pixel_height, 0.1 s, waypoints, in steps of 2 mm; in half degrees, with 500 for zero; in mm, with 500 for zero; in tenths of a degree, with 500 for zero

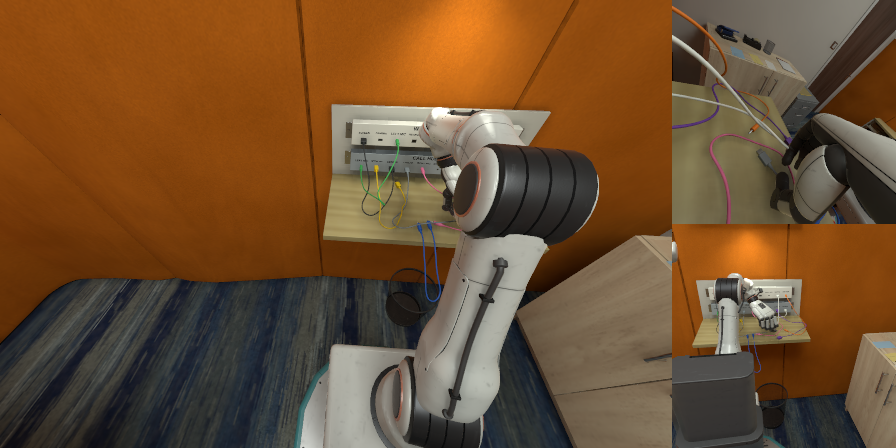R 391 518 489, 6 100 -1, 64 -5 -76, 4, tips 24 48 155, 26 85 157, 8 62 106, -14 57 94, -30 55 84. Base. Camera 1418, 0 74 67, 100 0 0

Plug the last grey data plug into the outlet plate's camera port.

R459221443497520498499t500500500i501500500m500500500r500500500l500500500 B500500500
